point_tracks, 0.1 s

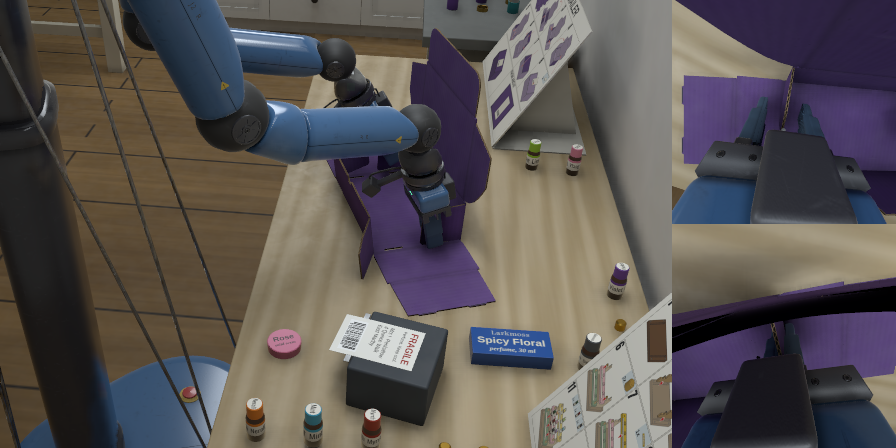R 166 23 1403, 18 77 62, 26 57 -78, 6. L 104 -143 1576, 48 66 58, 17 58 -80, 45. Base. Camera 851, 2 -81 -58
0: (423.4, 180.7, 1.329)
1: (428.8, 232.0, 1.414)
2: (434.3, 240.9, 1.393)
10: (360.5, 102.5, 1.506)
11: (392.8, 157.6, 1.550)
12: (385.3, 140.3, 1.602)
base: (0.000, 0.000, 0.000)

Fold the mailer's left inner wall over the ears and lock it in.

0: (423.8, 183.7, 1.333)
1: (429.7, 235.8, 1.415)
2: (433.7, 242.6, 1.399)
10: (356.0, 84.5, 1.485)
11: (384.5, 143.0, 1.531)
12: (375.6, 126.4, 1.583)
